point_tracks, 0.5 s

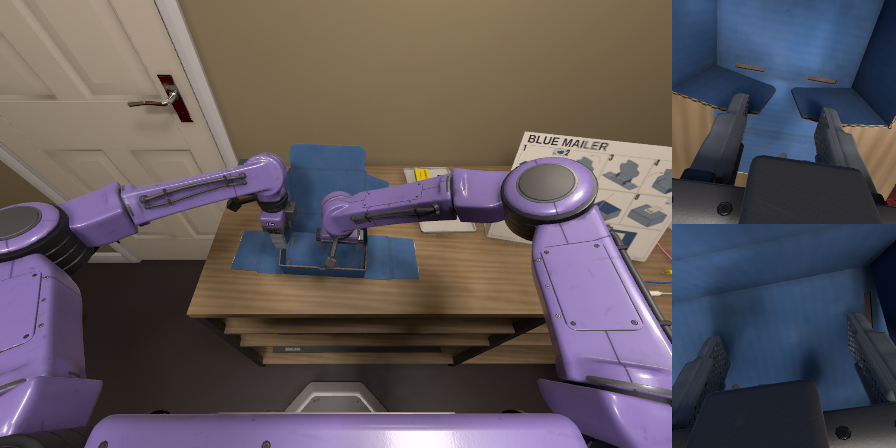R 12 57 728, 2 38 92, 100 5 -4, 93. L -141 28 667, 0 62 79, -7 79 -61, 53. Base. Head 0 52. Camera 625, 0 -62 -78
0: (338.9, 227.6, 0.617)
1: (319.6, 241.7, 0.730)
2: (358.5, 243.8, 0.726)
10: (273.3, 202.9, 0.573)
11: (279.2, 245.2, 0.645)
12: (284.7, 222.8, 0.690)
base: (0.000, 0.000, 0.000)
head: (-0.001, 0.907)

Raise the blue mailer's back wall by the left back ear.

0: (339.1, 229.2, 0.626)
1: (319.9, 243.3, 0.739)
2: (358.4, 245.5, 0.734)
10: (274.3, 205.6, 0.587)
11: (280.1, 246.1, 0.659)
12: (285.0, 226.4, 0.701)
